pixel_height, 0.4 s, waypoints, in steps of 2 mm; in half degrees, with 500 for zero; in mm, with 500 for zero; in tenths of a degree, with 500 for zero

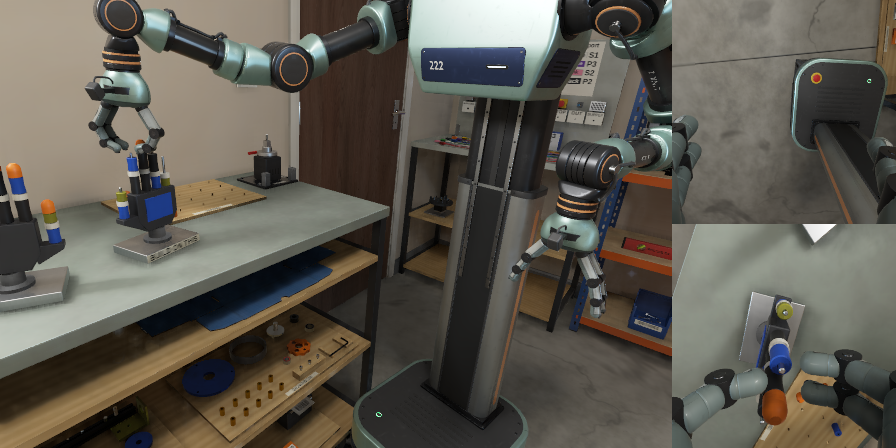R -384 166 771, -7 100 4, -98 -8 16, 22, tips 0 -20 129, 12 19 131, -12 19 131. L 416 364 655, 0 100 0, -66 0 75, 126, tips 0 75 145, 12 -74 147, -12 -74 147. Base. Camera 1226, 1 36 93, 100 -4 0

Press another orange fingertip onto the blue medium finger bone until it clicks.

R130130547499512500501t500500500i500500500m500500500 L553289431
